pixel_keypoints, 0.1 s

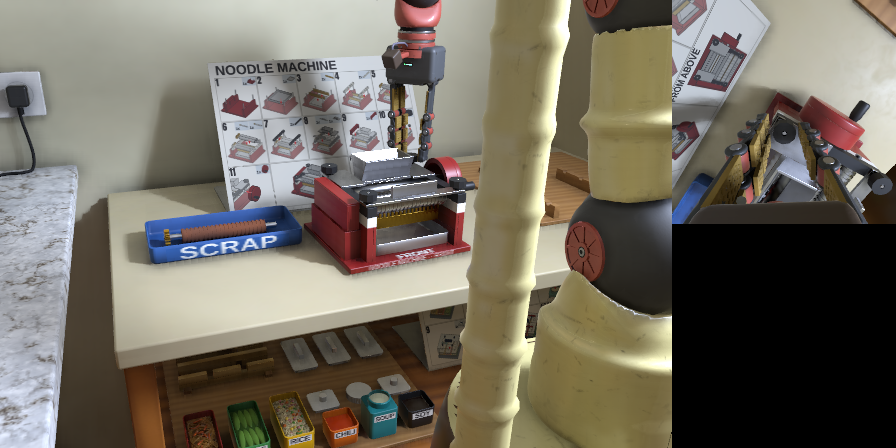R 135 -136 1108, 0 93 37, 84 20 -50, 34. Camera 432, 0 -92 -38

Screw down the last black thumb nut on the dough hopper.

R577285499562385489585386510
